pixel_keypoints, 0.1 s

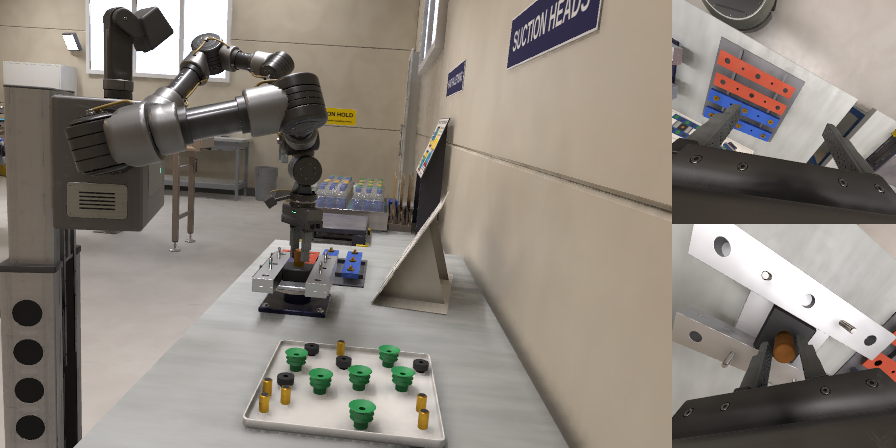R -89 75 1409, -7 98 18, -62 -19 76, 34. L -166 -209 1819, -7 98 18, -16 -18 97, 110. Base. Camera 450, 7 -98 -18

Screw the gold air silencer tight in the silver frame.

R466472500472547508453541493 L449343500 B500500500
